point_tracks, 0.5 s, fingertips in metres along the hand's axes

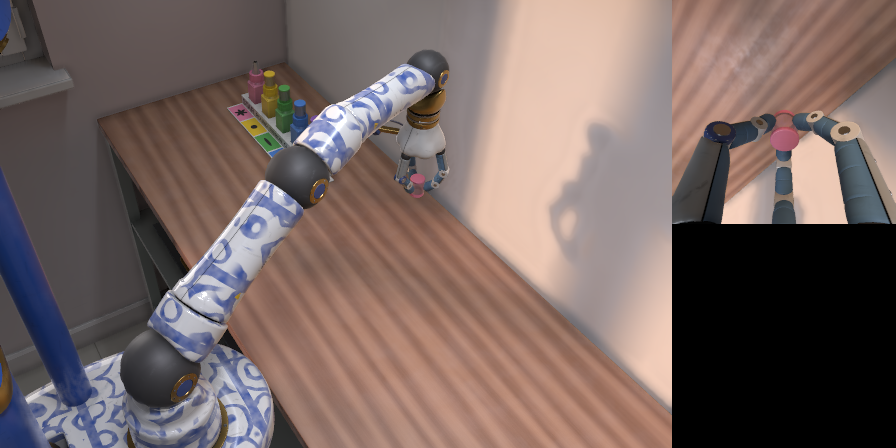R 159 -82 1365, 1 72 70, 73 -48 48, 23, tips 0 -18 146, 17 9 146, -18 10 146. Base. Camera 1110, 1 -73 -69
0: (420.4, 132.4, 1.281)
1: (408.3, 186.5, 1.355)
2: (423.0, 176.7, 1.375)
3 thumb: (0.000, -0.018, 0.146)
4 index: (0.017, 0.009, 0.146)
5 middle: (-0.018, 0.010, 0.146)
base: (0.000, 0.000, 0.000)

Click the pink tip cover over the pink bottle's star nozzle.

0: (420.4, 132.4, 1.281)
1: (411.0, 184.8, 1.358)
2: (420.5, 178.5, 1.372)
3 thumb: (0.000, 0.000, 0.137)
4 index: (-0.006, -0.003, 0.132)
5 middle: (0.006, -0.002, 0.131)
base: (0.000, 0.058, 0.000)
